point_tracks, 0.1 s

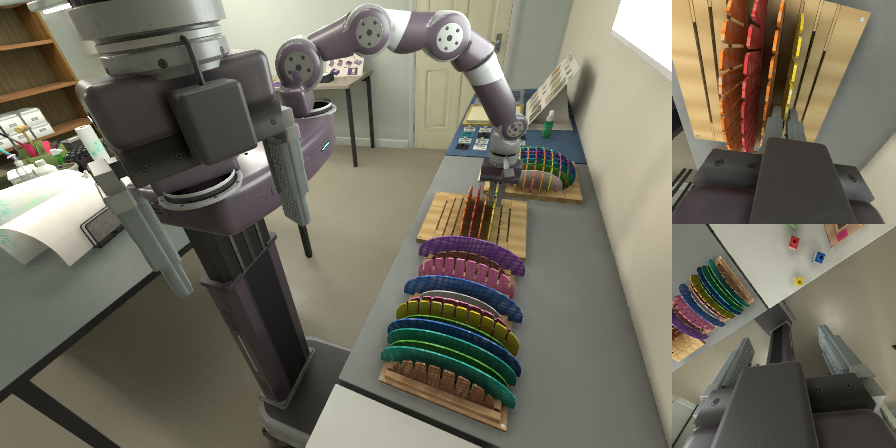R -74 10 241, 13 80 58, -74 47 -48, 94. L 461 -68 892, 14 80 59, 89 16 -43, 10. Base. Camera 613, -13 -81 -58
0: (173.8, 68.2, 0.171)
1: (298.3, 204.5, 0.269)
2: (166.9, 276.4, 0.213)
10: (501.3, 161.8, 0.822)
11: (499.8, 200.3, 0.885)
12: (488.3, 199.0, 0.898)
base: (0.000, 0.000, 0.000)

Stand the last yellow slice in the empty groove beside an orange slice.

0: (172.6, 67.9, 0.171)
1: (297.7, 204.1, 0.269)
2: (166.2, 276.1, 0.214)
10: (502.0, 158.8, 0.816)
11: (501.9, 197.8, 0.879)
12: (487.6, 196.2, 0.895)
